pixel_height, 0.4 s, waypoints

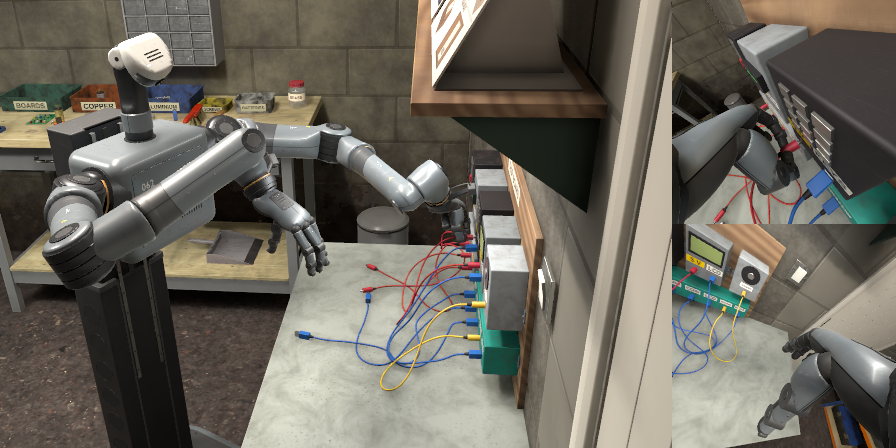R -96 660 1190, 0 100 0, 84 0 -54, 96, tips 17 -13 122, 29 106 123, 6 107 125, -18 107 121. L 286 809 1514, 26 95 -17, -29 -9 -95, 0, tips 25 -34 107, 25 -56 109, 6 -45 63, -13 -42 57. Base. Camera 1002, -1 45 89, 100 3 0

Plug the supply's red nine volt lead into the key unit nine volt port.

R296254341500500500500 L466239192499500498499t503482491i499518488m500500499r500501501 B500500500
